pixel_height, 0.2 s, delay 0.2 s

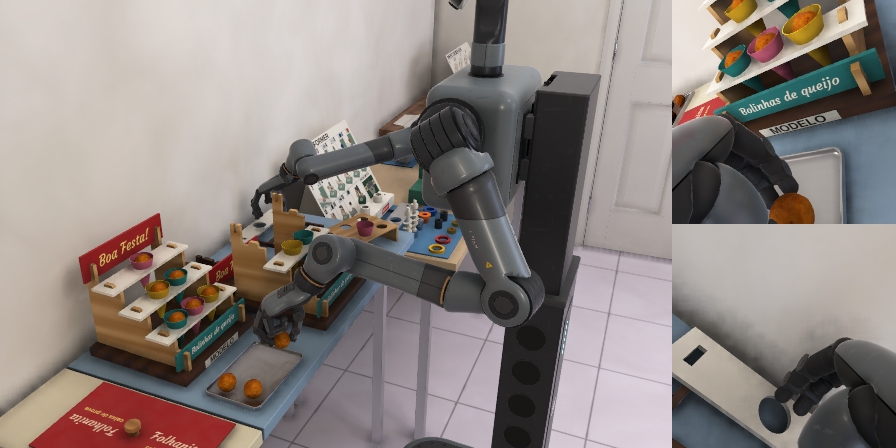R -197 781 1761, 0 100 -1, -92 0 40, 64, tips 17 7 124, 27 86 125, 6 87 125, -13 40 67. L -119 775 1137, 0 100 1, 99 0 10, 28, tips 16 -24 123, 26 -69 125, 6 -69 125, -13 -41 59. Base. Camera 837, 0 42 91, 100 1 0

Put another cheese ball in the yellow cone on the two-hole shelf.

R270215056500500500501t500500500i500500500m500500500r500500500 L279292127499507501485t501493499i500504499m500503500r500500500 B500500500
